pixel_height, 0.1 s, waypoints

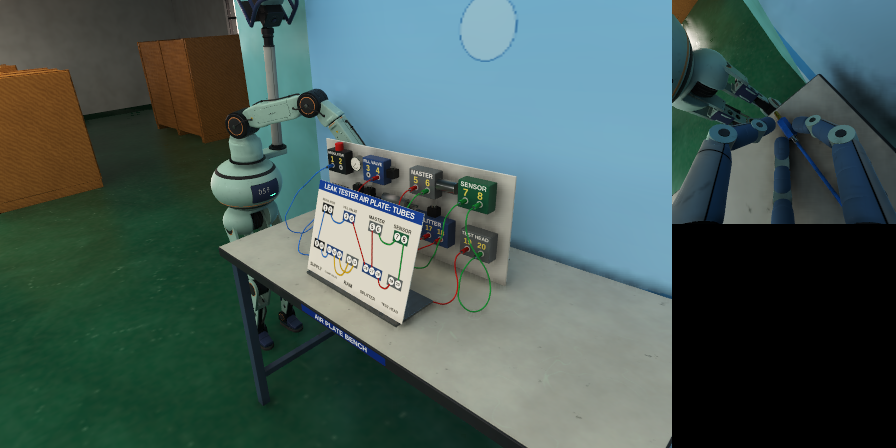R -8 719 1867, -42 71 57, 70 65 -30, 20, tips 0 -20 146, 17 10 147, -14 5 145. Base. Camera 738, -3 41 91, 100 7 0

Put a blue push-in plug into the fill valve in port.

R345197016501500500486t500508500i485492494m502502502 B500500500
